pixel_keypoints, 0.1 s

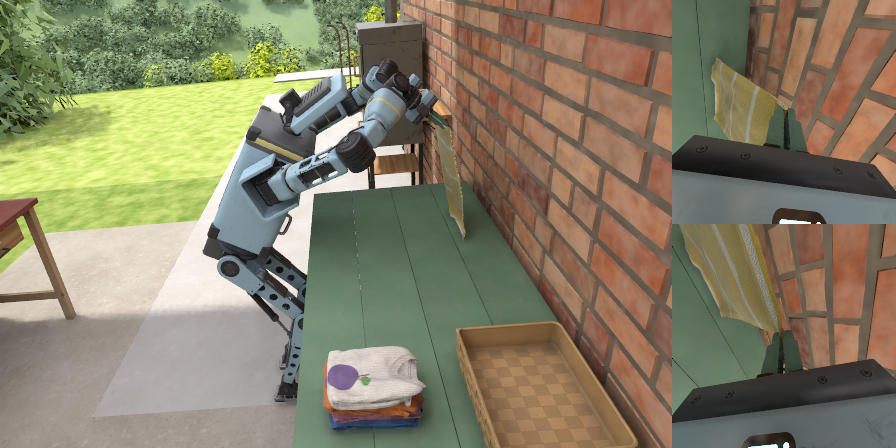R 366 -342 1692, 81 53 26, 59 -72 -36, 4. L 360 -467 1937, 80 52 28, 59 -73 -35, 4. Base. Camera 1717, -9 -89 -45

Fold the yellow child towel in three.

R570326505594361505597356507 L559300504582327506580331504 B500500500
